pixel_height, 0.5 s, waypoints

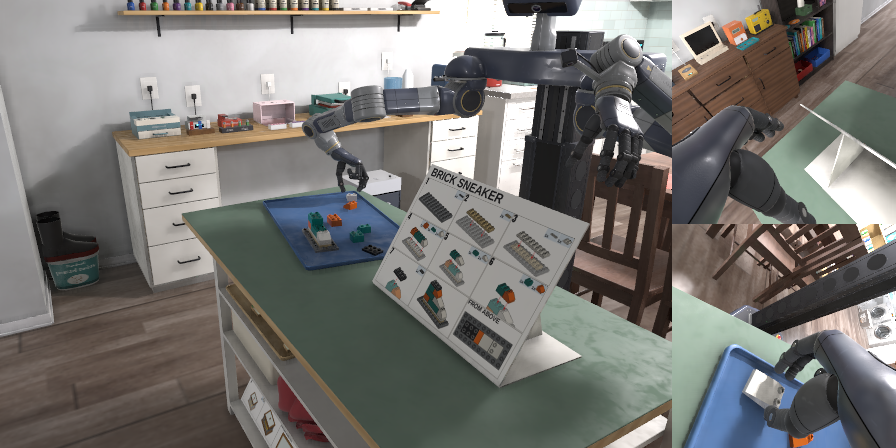R 47 526 1699, 3 96 -29, 100 0 10, 38, tips 15 20 125, 24 73 126, 6 73 125, -10 40 66, -21 39 60. L 449 253 923, -37 93 -7, -8 5 100, 96, tips 15 12 123, 21 -106 124, 4 -106 125, -13 -107 122, -28 -104 102. Base. Camera 569, 0 36 93, 100 1 0

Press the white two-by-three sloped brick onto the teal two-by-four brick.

R351193024500500500501t500499499m501500500r500500500l500501500 L586168316 B500500500
